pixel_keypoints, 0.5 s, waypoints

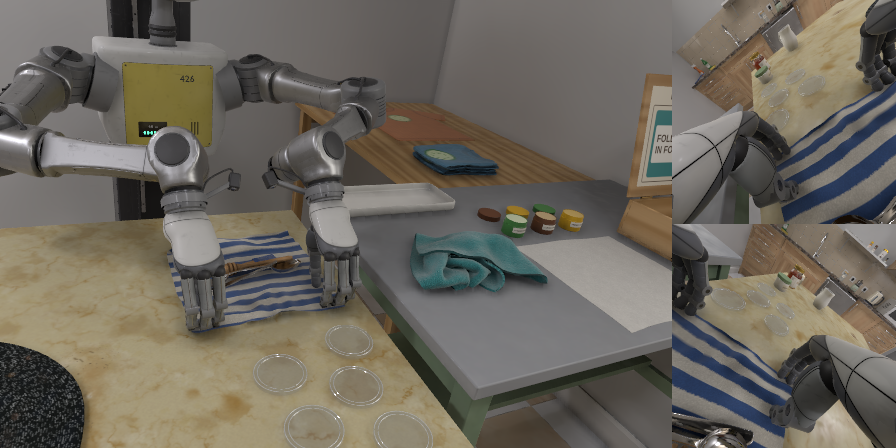R -198 128 760, -12 89 43, 43 44 -79, 40, tips 14 23 134, 25 79 135, 6 78 135, -11 80 132. L -23 110 846, -13 89 43, -43 -44 79, 39, tips 14 -23 134, 25 -79 135, 6 -79 135, -11 -80 132. Base. Camera 1245, 13 -89 -44

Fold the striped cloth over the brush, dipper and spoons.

R370521504365610500373639508t501504500i500495500m500496500r500494500 L493503505478585501491610509t501496500i500504500m500504500r500505500 B500500500
